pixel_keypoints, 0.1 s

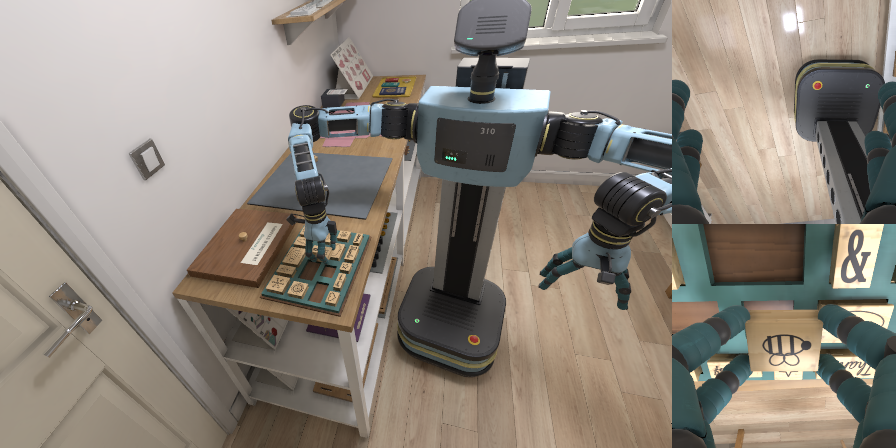R -37 83 1001, 13 76 64, 34 -64 69, 41, tips 19 -28 131, 19 29 131, -19 29 131, -19 -29 131. L 497 127 688, 12 76 64, -88 -21 42, 112, tips 19 66 131, 19 -66 131, -19 -66 131, -19 66 131. Base. Camera 777, -12 -76 -64

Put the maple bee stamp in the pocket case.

R483508498487563502492546492t500509498i500485496m500485496r500515496 L766528500706579500783607500 B500500500
